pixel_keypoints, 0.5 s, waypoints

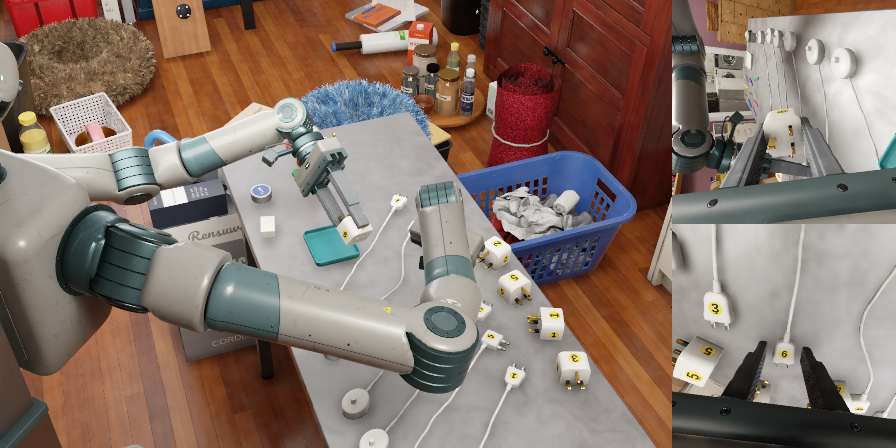R 230 101 1614, 21 52 83, -83 -35 44, 47. L 35 9 1543, 47 83 -31, -39 51 77, 44. Camera 1151, -2 -76 -65

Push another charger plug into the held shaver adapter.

R610530500624581504607570497 L488428500512516497524494503
